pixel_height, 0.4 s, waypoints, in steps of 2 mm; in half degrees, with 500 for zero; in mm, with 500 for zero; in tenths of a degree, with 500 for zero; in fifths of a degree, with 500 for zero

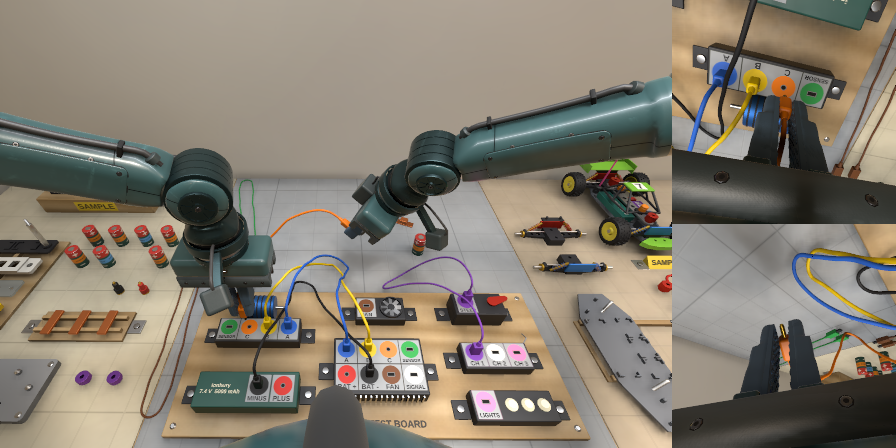R 33 392 409, -40 84 35, -49 12 -86, 10. L -134 407 264, 0 100 -1, -100 0 0, 10. Base. Head 0 43. Camera 1296, 0 68 73, 100 0 0

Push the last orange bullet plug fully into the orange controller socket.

R349242453507525522490 L241305445500500500490 B500500500
